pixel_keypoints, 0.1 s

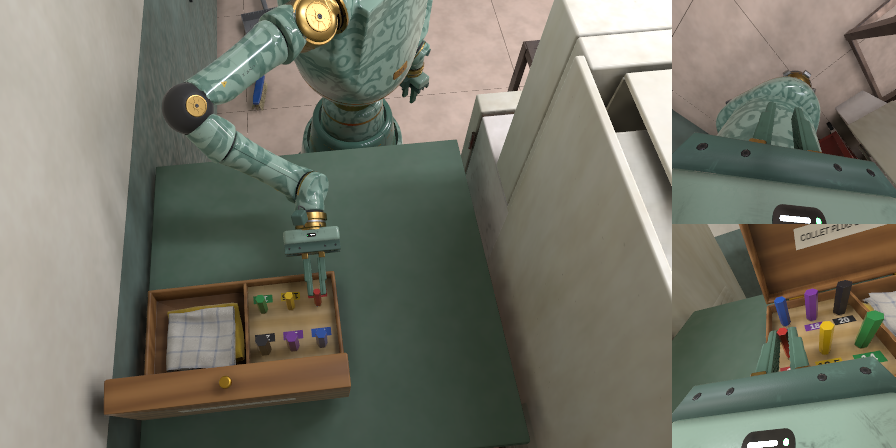R -39 130 1236, 10 98 -18, -99 10 -3, 14. L 241 -422 2047, 2 49 87, 67 64 -37, 24. Base. Camera 2086, -2 -50 -87

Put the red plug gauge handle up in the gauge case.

R474509503485595503474597504 L575270500 B500500500
